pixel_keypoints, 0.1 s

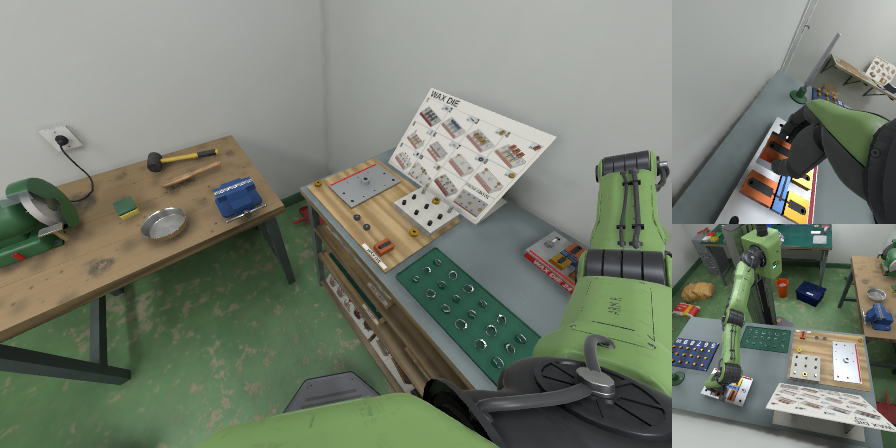R 694 63 561, 15 59 79, 52 64 -57, 29, tips 15 25 125, 23 69 125, 6 69 125, -10 43 56. Base. Camera 573, 0 -64 -77

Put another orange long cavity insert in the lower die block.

R826495492768531486785545501t501519495i499491498m500492497r500500500 B500500500
